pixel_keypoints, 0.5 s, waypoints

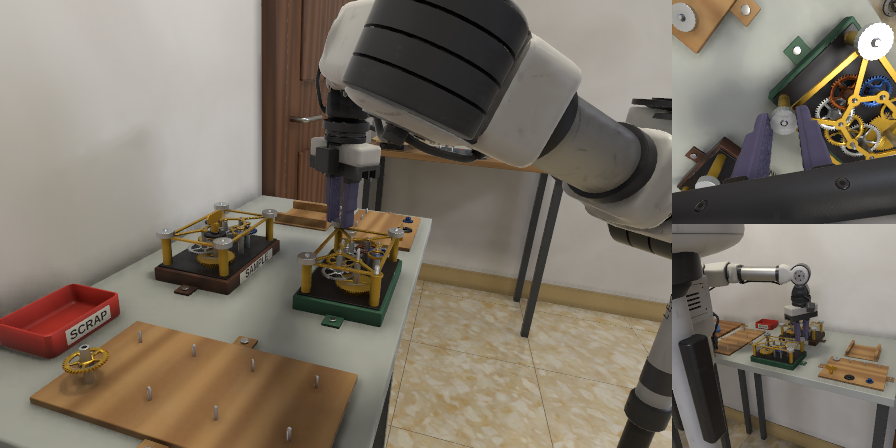R 6 -11 677, -6 94 33, 66 28 -70, 23. Base. Camera 294, 6 -94 -33

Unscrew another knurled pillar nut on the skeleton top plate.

R508376500486483494520493507 B500500500
